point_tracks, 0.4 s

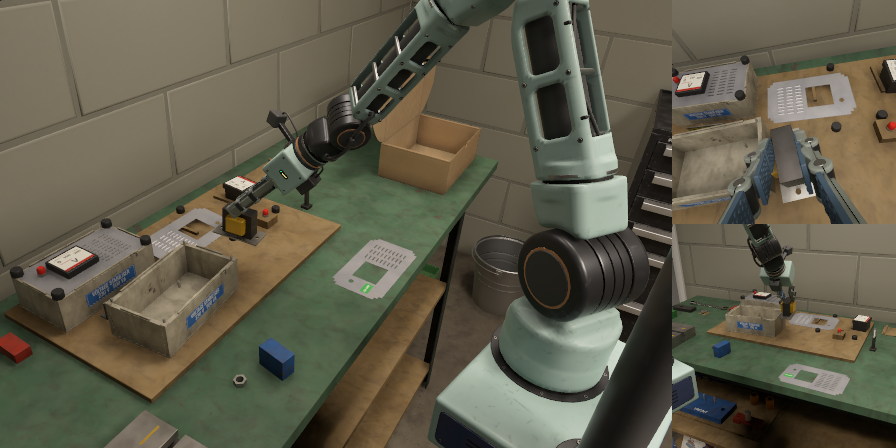R -175 -39 1008, -70 43 57, 35 -49 80, 25. Base. Camera 691, 5 -84 -53
0: (282.5, 171.1, 0.939)
1: (235.4, 208.0, 0.990)
2: (247.3, 196.8, 1.026)
base: (0.000, 0.000, 0.000)

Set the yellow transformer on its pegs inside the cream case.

0: (236.0, 180.2, 0.882)
1: (195.9, 217.3, 0.946)
2: (202.6, 212.1, 0.962)
